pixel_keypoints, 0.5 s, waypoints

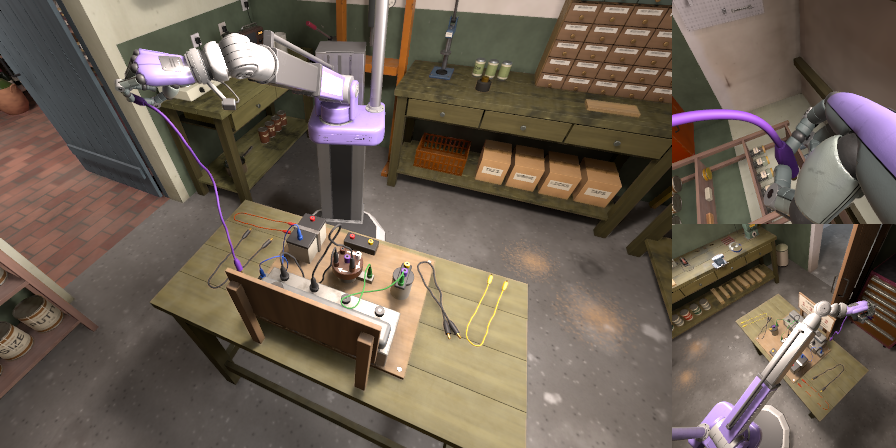R -409 -246 627, -81 41 43, -45 4 -89, 0, tips 17 35 104, 19 60 105, 7 32 70, -8 29 64, -17 31 57. Base. Camera 1762, -2 -69 -72

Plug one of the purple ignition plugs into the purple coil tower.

R332262500303320500293315500t502511493i502487493m500500500r500500499l501500501 B500499500
